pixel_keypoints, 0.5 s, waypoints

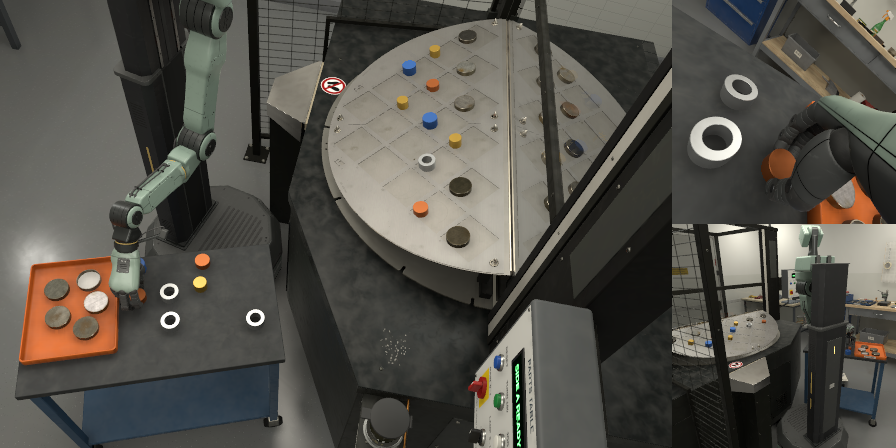R -585 209 1692, -9 57 81, -6 81 -58, 37, tips 20 28 149, 32 83 150, 8 84 150, -13 48 73. Base. Camera 2292, 9 -58 -81

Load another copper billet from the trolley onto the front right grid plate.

R292562479303584478299603483t504537487i497480494m499481493r500502495 B500500500
